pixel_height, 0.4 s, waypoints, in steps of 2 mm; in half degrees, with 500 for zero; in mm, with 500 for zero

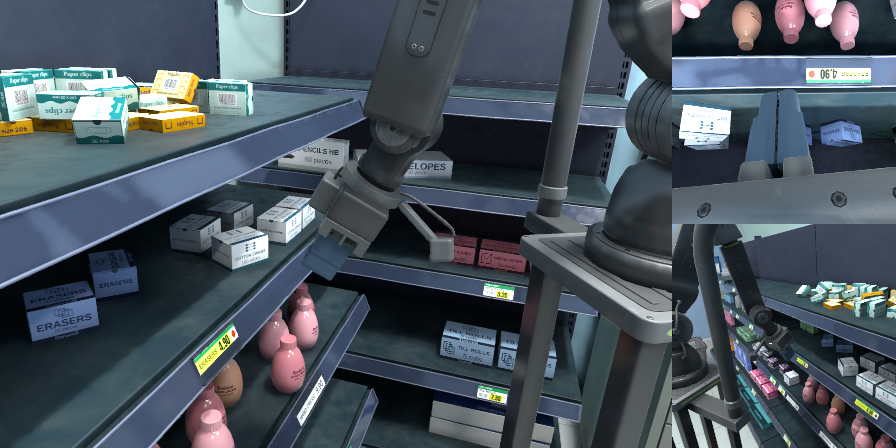R -7 237 539, -46 88 11, -13 6 -99, 0. Camera 1102, 1 33 94, 100 -4 0

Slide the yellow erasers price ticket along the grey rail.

R261354390503518539500
